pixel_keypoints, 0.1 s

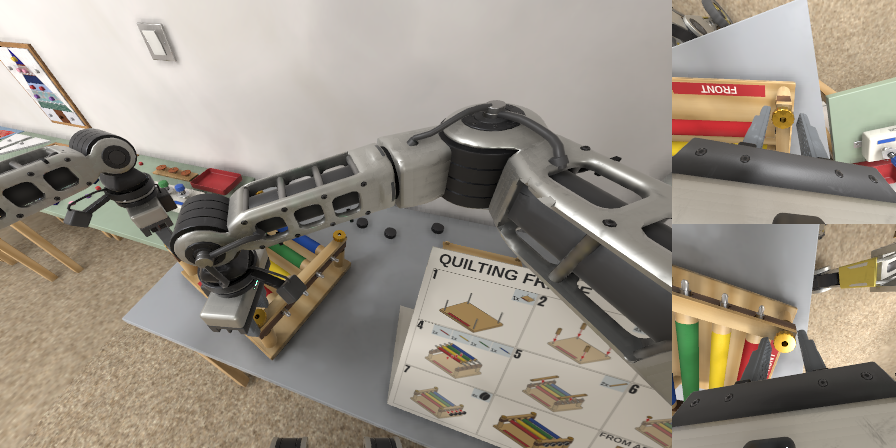R -132 154 395, 0 71 71, -8 71 -70, 38. L -358 36 512, 0 71 70, -68 -52 52, 38. Base. Head 0 45. Camera 523, 0 -71 -71

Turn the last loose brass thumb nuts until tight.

R399576501424611500417662500 L303460501330515498342534504 B500500500
